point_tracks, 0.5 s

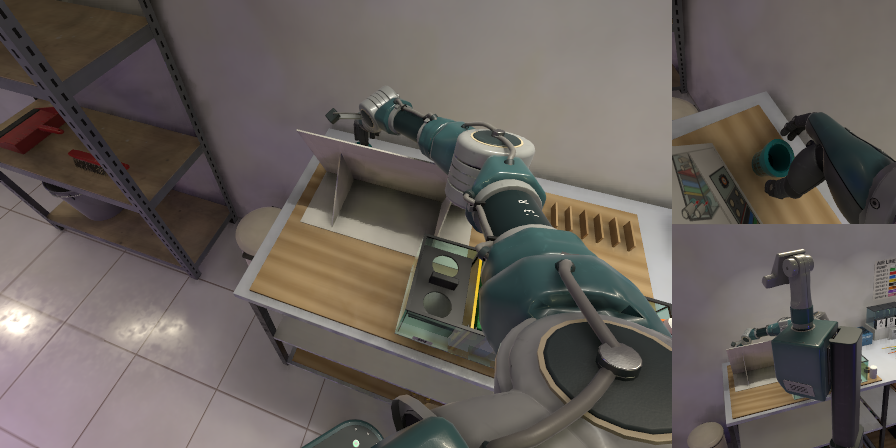R 72 -215 923, 0 58 81, -8 -81 58, 72, tips 15 3 124, 24 90 125, 7 90 125, -10 41 66, -22 39 60. Base. Head -28 54. Camera 710, 0 -58 -82
0: (363.8, 108.4, 0.825)
1: (363.1, 157.2, 0.896)
2: (358.9, 134.7, 0.949)
3: (0.015, 0.003, 0.124)
4: (0.024, 0.090, 0.125)
5: (0.007, 0.090, 0.125)
6: (-0.010, 0.041, 0.066)
7: (-0.022, 0.039, 0.060)
base: (0.000, 0.000, 0.000)
head: (-0.490, 0.949)

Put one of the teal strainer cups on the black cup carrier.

0: (363.9, 109.8, 0.827)
1: (362.9, 156.8, 0.902)
2: (359.2, 137.1, 0.948)
3: (0.015, 0.009, 0.124)
4: (0.024, 0.084, 0.125)
5: (0.006, 0.085, 0.125)
7: (-0.021, 0.039, 0.059)
